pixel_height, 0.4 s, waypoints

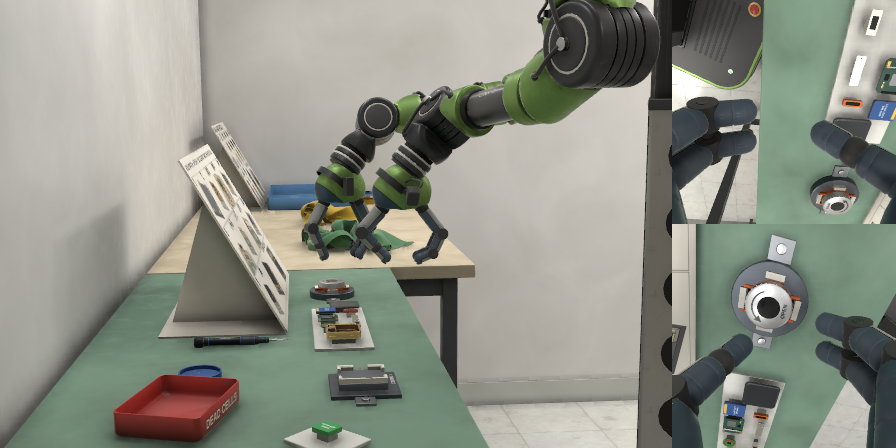R 4 273 1509, 0 100 0, 93 0 38, 45, tips 0 -32 145, 12 31 147, -12 31 147. L 99 263 1332, 0 100 0, -100 0 -5, 34, tips 0 26 129, 12 -25 131, -12 -25 131. Base. Camera 356, 0 15 99, 100 2 0

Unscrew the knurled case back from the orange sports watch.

R331273041500500500501t500500500i500500500m500500500 L401262093500500500501t500500500i500500500m500500500 B500500500
